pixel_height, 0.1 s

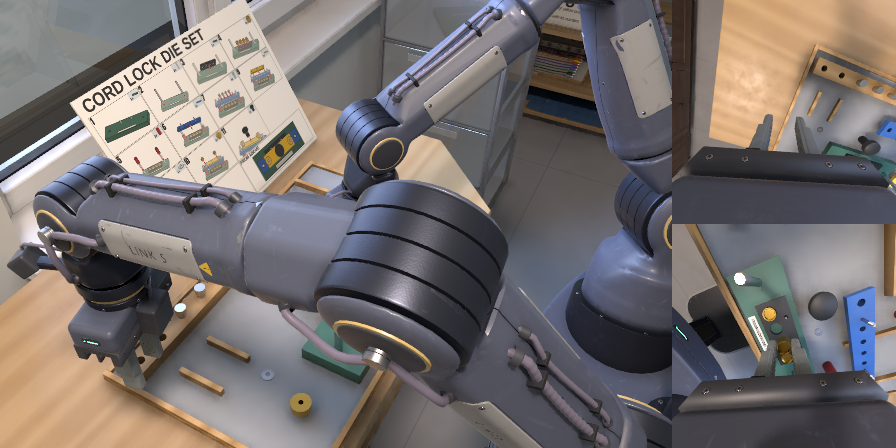R 40 643 618, -1 100 1, -73 -1 69, 21. L -210 580 417, 0 100 0, 25 0 97, 32. Base. Camera 740, 0 67 74, 100 0 0

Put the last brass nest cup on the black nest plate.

R366283085499500500479 L142362161500500500500 B500500500
